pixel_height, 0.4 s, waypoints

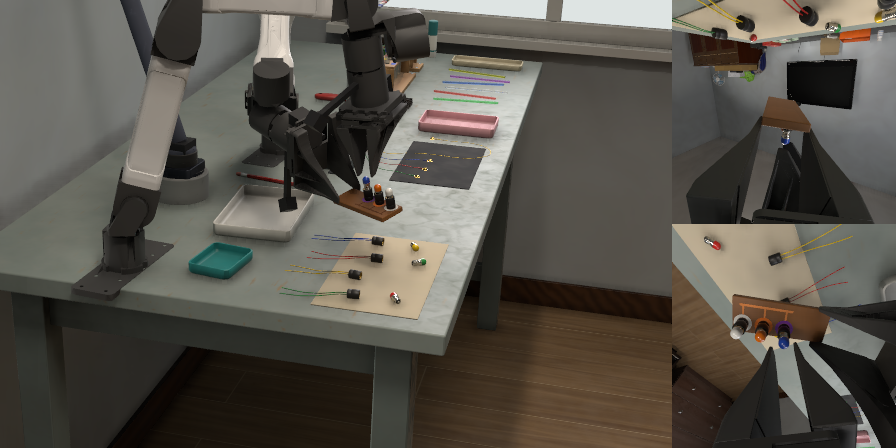R 60 554 1565, 18 98 10, -87 11 48, 20. L 31 602 1596, 68 21 -70, 73 -22 65, 41. Camera 714, 1 38 92, 100 -3 0

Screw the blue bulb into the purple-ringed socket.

R365174150500500500500 L343190112500500500490
